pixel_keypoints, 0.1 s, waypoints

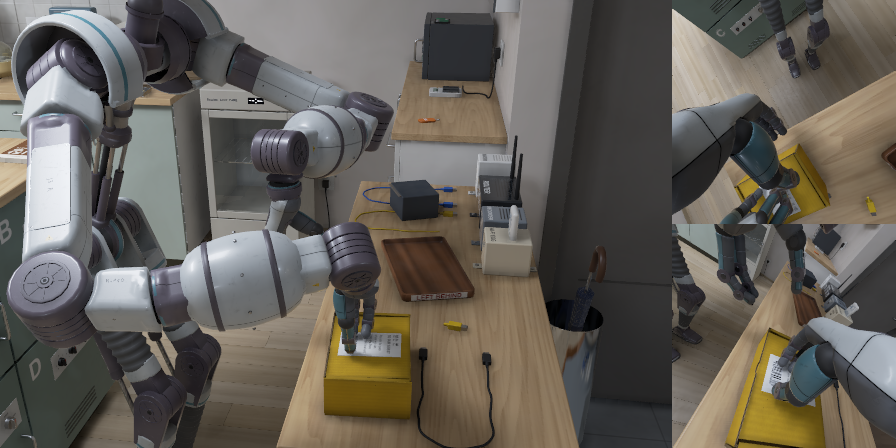R 34 203 1278, 1 91 41, 26 -40 88, 31, tips 23 32 154, 30 84 155, 6 82 155. L -39 88 1369, 66 72 22, 74 -58 -33, 70, tips 21 -13 154, 30 -103 155, 6 -103 155. Base. Camera 820, 0 -91 -42

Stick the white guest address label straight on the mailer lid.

R512562463508668456518636471t499490499i500510499m500512499 L437500500497544500462585501t500500500i500500500m500500500 B500500500
